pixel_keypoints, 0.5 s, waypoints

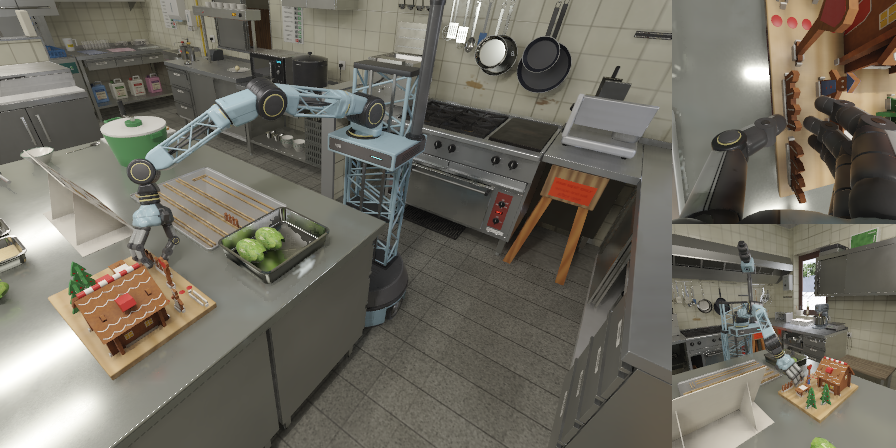R -574 108 1115, 11 98 16, -67 19 -72, 23, tips 0 -9 174, 30 48 178, 0 37 179, -30 48 178. Base. Camera 794, 3 -82 -57

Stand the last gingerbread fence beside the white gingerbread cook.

R317484487334535494313542480t500472501i500486500m500497499r500486500 B500500500
